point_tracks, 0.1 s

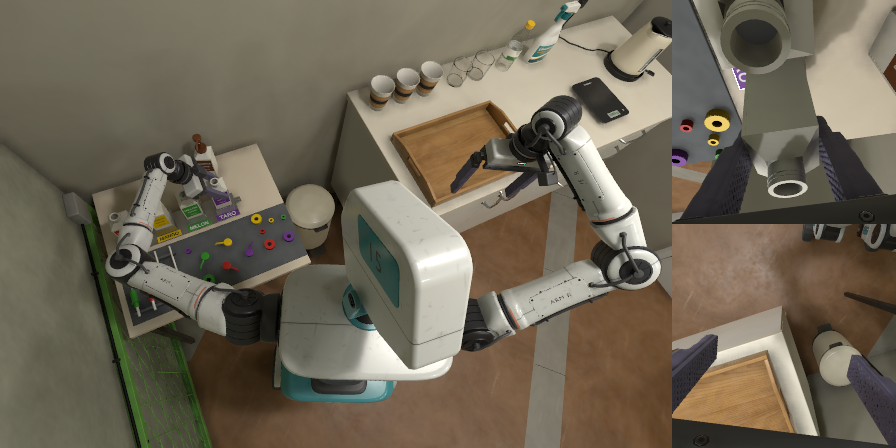R 352 -84 855, -12 39 92, -99 -6 -10, 128. L -392 -121 1213, 35 16 92, -42 -85 30, 56. Base. Camera 1231, 12 -39 -91
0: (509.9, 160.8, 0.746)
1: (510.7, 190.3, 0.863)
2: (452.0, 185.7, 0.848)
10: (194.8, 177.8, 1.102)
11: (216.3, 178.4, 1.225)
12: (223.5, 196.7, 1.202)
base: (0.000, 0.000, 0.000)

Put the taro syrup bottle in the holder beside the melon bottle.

0: (509.7, 160.7, 0.746)
1: (510.5, 190.2, 0.863)
2: (451.9, 185.7, 0.848)
10: (195.9, 180.1, 1.115)
11: (217.2, 181.0, 1.237)
12: (224.0, 197.9, 1.215)
